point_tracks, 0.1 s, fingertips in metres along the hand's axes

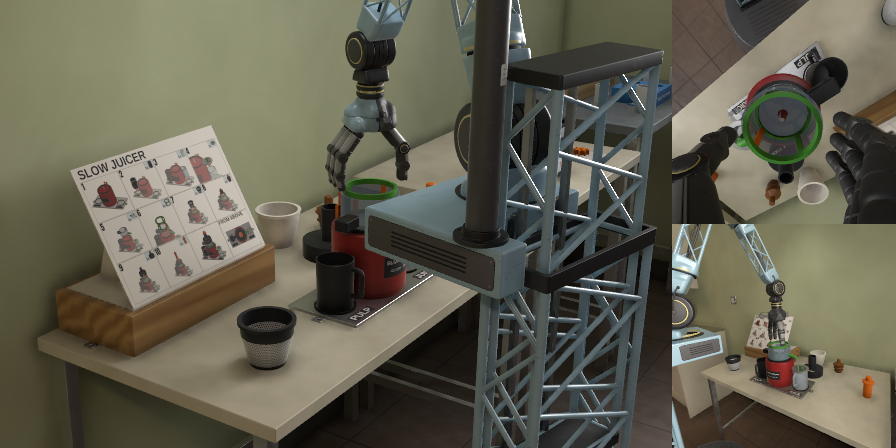R 73 -109 2248, 0 94 35, -96 11 -28, 127, tips 0 -77 176, 30 73 179, 0 74 178, -30 74 179. Base. Camera 957, 0 -94 -35
0: (368.9, 120.3, 2.206)
1: (399.7, 170.3, 2.268)
2: (336.4, 176.4, 2.228)
3 thumb: (0.000, -0.077, 0.176)
4 index: (0.030, 0.073, 0.179)
5 middle: (0.000, 0.074, 0.178)
6 ring: (-0.030, 0.074, 0.179)
base: (0.000, 0.000, 0.000)

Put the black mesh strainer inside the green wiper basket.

0: (364.2, 111.5, 2.186)
1: (395.8, 162.1, 2.249)
2: (331.1, 168.3, 2.208)
4 index: (0.030, 0.075, 0.179)
5 middle: (0.000, 0.075, 0.178)
6 ring: (-0.030, 0.076, 0.179)
